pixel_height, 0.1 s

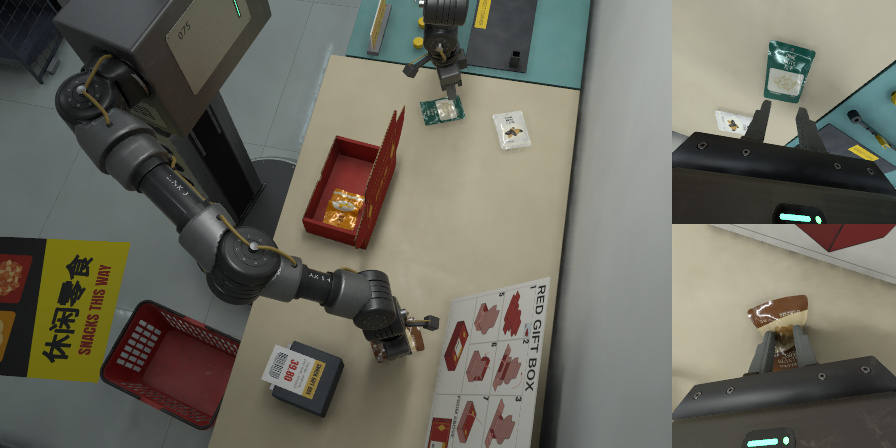R 22 1273 277, 17 98 4, 25 0 -97, 26. L 167 1195 866, 17 98 2, -15 1 99, 36. Base. Camera 1288, -8 91 40, 100 9 0

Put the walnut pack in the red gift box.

R398337009500500500490 L449087093500500500500 B500500500
